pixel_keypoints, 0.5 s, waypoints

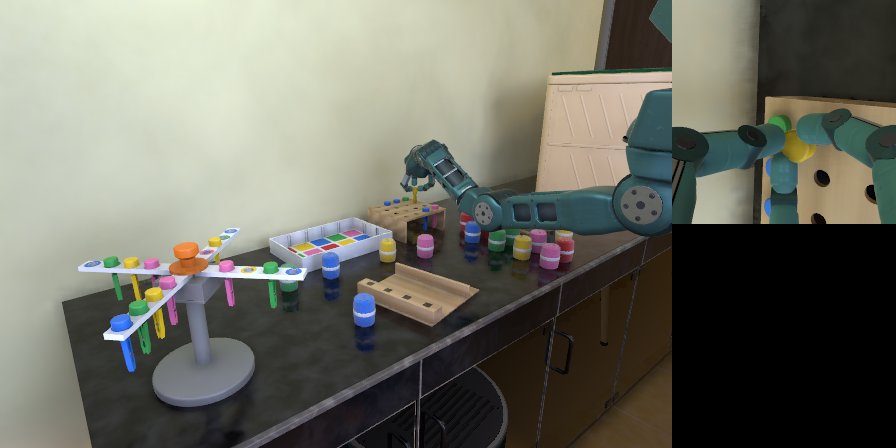R 258 -126 1415, 1 53 85, 5 85 -53, 13, tips 0 -8 147, 16 9 151, -16 9 151. Base. Camera 475, -4 -95 -32

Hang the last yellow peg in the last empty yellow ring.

R583387490576421488578428493t500501499i487493493m513493494 B500500500
